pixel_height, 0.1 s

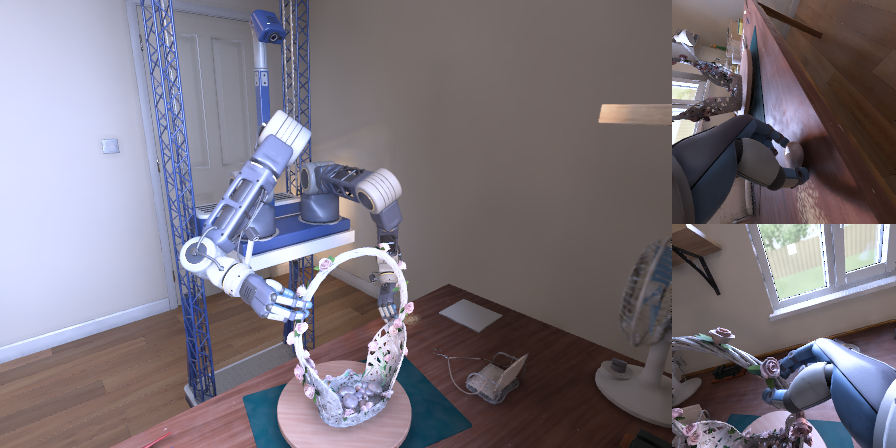R -61 353 624, 88 42 22, 24 0 -97, 19, tips 12 20 104, 20 48 106, 5 54 105, -8 34 52. L 184 662 1072, 38 90 -21, 50 -1 86, 22, tips 13 -15 105, 13 -62 105, 5 -37 63, -8 -34 56. Camera 678, 0 30 95, 100 0 0

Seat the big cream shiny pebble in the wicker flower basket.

R302304325500500500485t501504499i499497499m500500500r500501499 L391319016500500500493t500495500i500505500m500499500r500500500
